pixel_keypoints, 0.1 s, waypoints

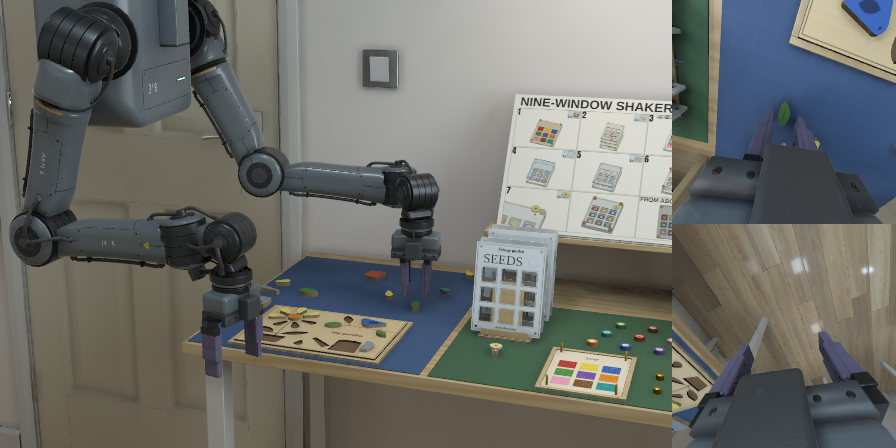R -169 222 1696, 1 96 26, -55 22 -81, 94. L 163 136 2105, 1 97 26, -97 -6 23, 31. Base. Camera 720, 0 -97 -26

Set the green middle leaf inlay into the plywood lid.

R395596500 L579527502566608502590611502
